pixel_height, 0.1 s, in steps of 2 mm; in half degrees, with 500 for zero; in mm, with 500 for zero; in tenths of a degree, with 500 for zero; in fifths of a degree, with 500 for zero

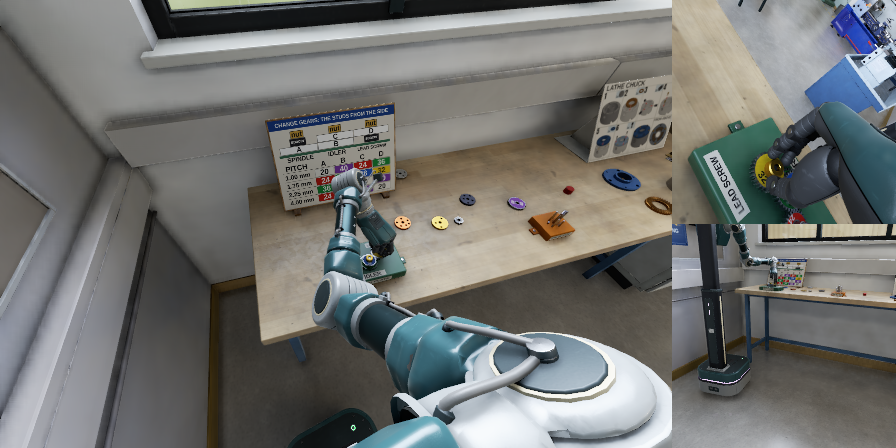R 131 663 438, 6 100 -6, 73 -8 -68, 16, tips 14 24 125, 25 55 127, 6 56 126, -10 43 56, -22 42 51. Base. Head -25 51. Camera 1600, 0 78 62, 100 0 0

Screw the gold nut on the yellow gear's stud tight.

R380247470501465500513t501494499i500514500m500512499r500498504l501498502 B500500500
